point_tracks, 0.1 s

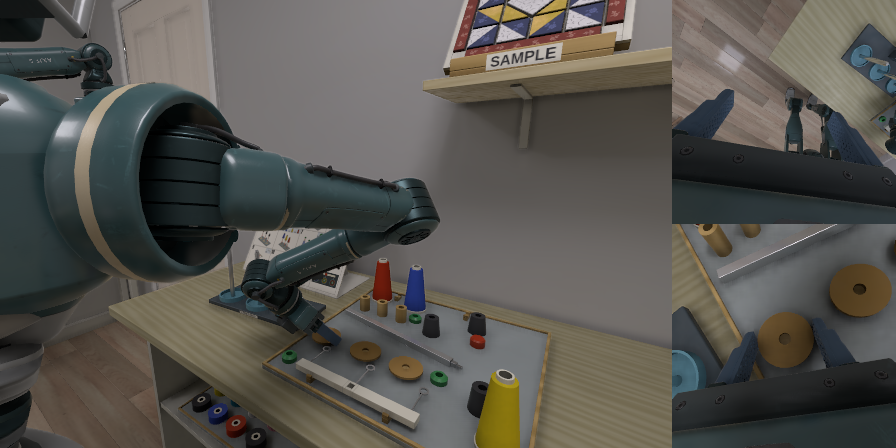R -22 237 718, 58 64 50, 52 18 -83, 64. L -581 -194 828, 1 98 22, 98 3 -19, 110. Base. Camera 1217, -1 -98 -22
0: (289.8, 302.5, 0.657)
1: (316.2, 322.1, 0.753)
2: (335.2, 339.5, 0.683)
10: (99.2, 97.1, 0.801)
11: (128.9, 146.7, 0.815)
12: (85.9, 147.3, 0.840)
base: (0.000, 0.000, 0.000)

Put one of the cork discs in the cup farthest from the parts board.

0: (289.7, 302.5, 0.657)
1: (316.5, 322.4, 0.751)
2: (334.8, 339.2, 0.684)
